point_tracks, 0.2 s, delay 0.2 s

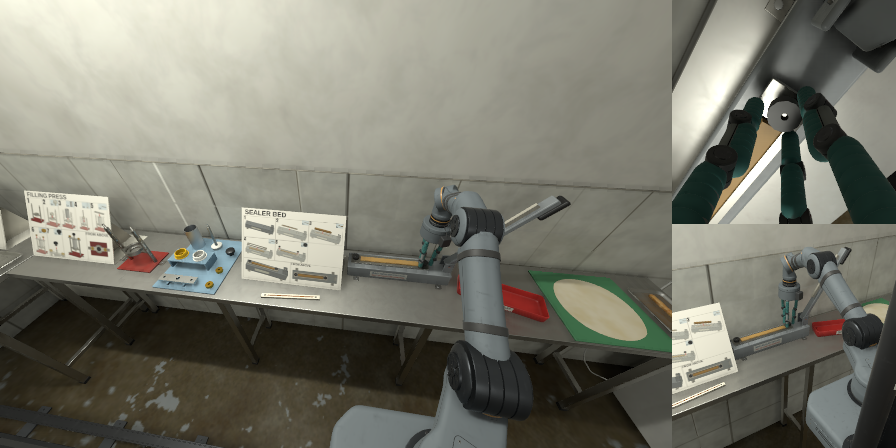R 358 149 906, 0 78 62, 94 21 -26, 35. Camera 775, 0 -78 -63
0: (431.5, 237.9, 0.831)
1: (416.4, 258.1, 0.913)
2: (430.7, 261.6, 0.898)

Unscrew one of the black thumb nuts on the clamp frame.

0: (431.4, 238.0, 0.831)
1: (418.1, 259.0, 0.909)
2: (428.9, 260.9, 0.901)
